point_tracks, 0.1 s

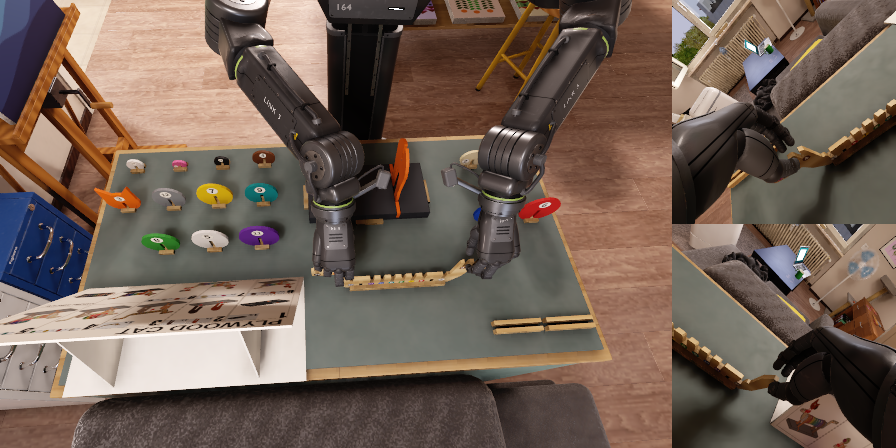R 10 71 620, -1 41 91, 6 91 -41, 14, tips 13 26 105, 20 53 106, 5 53 105, -8 34 56, -17 33 50. L 237 61 630, -2 41 91, -6 -91 41, 15, tips 13 -26 104, 20 -53 105, 5 -53 105, -8 -34 55, -18 -33 50. Base. Camera 710, 1 -46 -89
0: (343.4, 237.9, 0.511)
1: (340.2, 254.7, 0.627)
2: (341.6, 273.9, 0.613)
3: (0.013, 0.026, 0.105)
4: (0.020, 0.053, 0.106)
5: (0.005, 0.053, 0.105)
6: (-0.008, 0.034, 0.056)
7: (-0.017, 0.033, 0.050)
10: (501.3, 230.9, 0.520)
11: (469.1, 248.5, 0.637)
12: (473.3, 267.4, 0.622)
13: (0.013, -0.026, 0.104)
14: (0.020, -0.053, 0.105)
15: (0.005, -0.053, 0.105)
16: (-0.008, -0.034, 0.055)
17: (-0.018, -0.033, 0.050)
base: (0.000, 0.000, 0.000)

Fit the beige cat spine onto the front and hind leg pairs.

0: (343.3, 242.4, 0.524)
1: (340.2, 258.1, 0.640)
2: (341.5, 277.0, 0.626)
5: (0.005, 0.053, 0.106)
7: (-0.018, 0.033, 0.050)
10: (495.4, 235.7, 0.536)
11: (465.3, 252.4, 0.652)
12: (469.4, 271.0, 0.638)
13: (0.013, -0.025, 0.104)
14: (0.020, -0.054, 0.106)
15: (0.005, -0.052, 0.105)
